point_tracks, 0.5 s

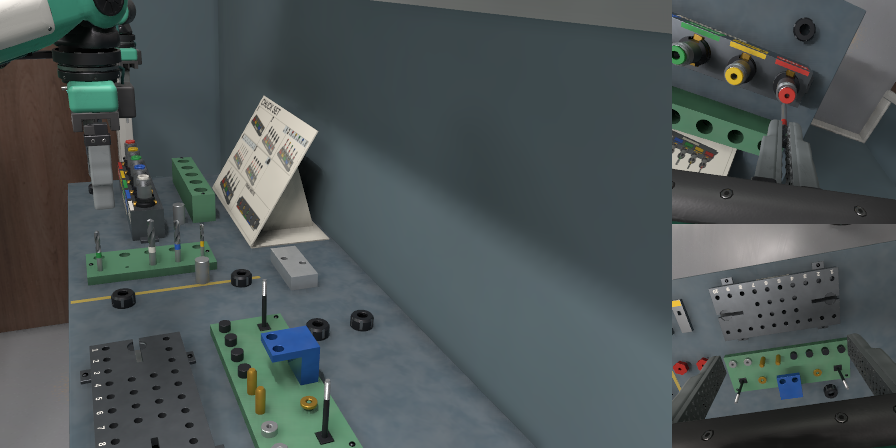R -279 -51 704, -5 92 38, -40 -37 84, 110. L -552 -339 1557, -5 93 37, -55 -34 76, 5. Base. Camera 568, 6 -92 -38
0: (88.9, 77.3, 0.659)
1: (103.4, 198.4, 0.650)
2: (96.0, 164.8, 0.759)
10: (120.6, 46.1, 1.512)
11: (123.0, 92.8, 1.566)
12: (125.6, 94.4, 1.548)
base: (0.000, 0.000, 0.000)

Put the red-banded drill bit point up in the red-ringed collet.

0: (89.1, 77.6, 0.659)
1: (103.5, 198.7, 0.650)
2: (96.2, 165.1, 0.759)
10: (122.5, 63.3, 1.534)
11: (125.1, 108.9, 1.587)
12: (127.3, 110.4, 1.571)
